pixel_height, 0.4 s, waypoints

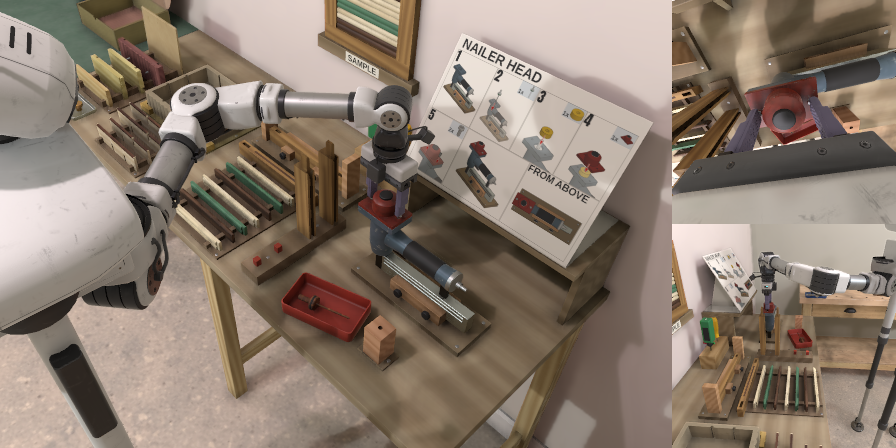R 106 895 970, 0 100 0, 67 0 -74, 68. Base. Camera 1110, 0 70 71, 100 0 0

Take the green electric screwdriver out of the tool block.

R385195227500500500500
